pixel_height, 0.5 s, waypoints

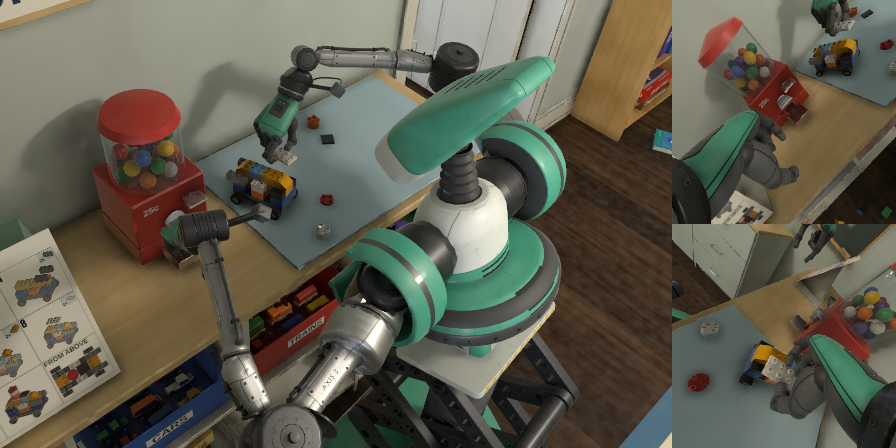R -59 1021 1177, 1 100 0, -57 1 -82, 16, tips 17 25 107, 17 67 108, 6 45 62, -10 43 56, -22 42 51. L -183 962 816, 0 100 0, 45 0 -89, 29, tips 15 -17 124, 15 -77 125, 6 -44 74, -10 -41 66, -22 -39 60. Base. Camera 1140, 5 72 69, 100 -6 0

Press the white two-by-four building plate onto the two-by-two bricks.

R263165109500483501484t499509497i502490495m500500500r500500500l500500500 L199260178500500500501t500500500i500501500m501501500r500500500l501500500 B500500500
